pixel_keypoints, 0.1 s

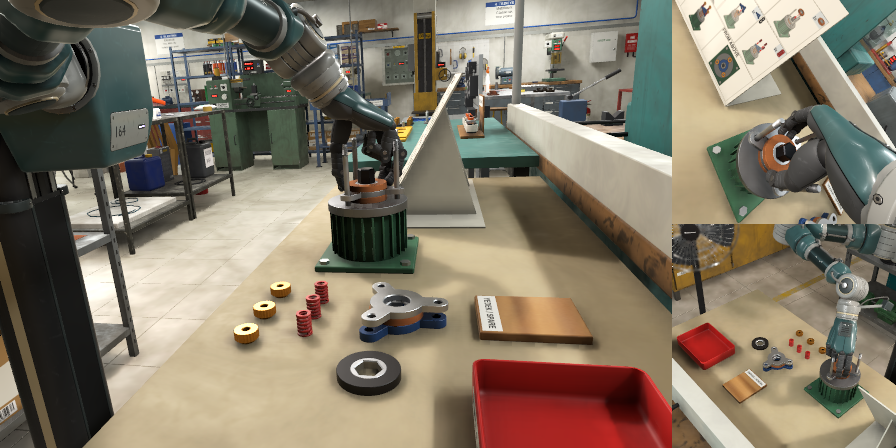R 45 -68 731, 6 96 28, 92 -16 35, 54, tips 15 11 125, 24 79 125, 6 81 126, -10 42 56, -22 42 51. Base. Camera 264, -7 -96 -28

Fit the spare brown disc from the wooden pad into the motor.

R525310500505438499551428501t500498500i500502500m500502500r500499500l500500500 B500500500
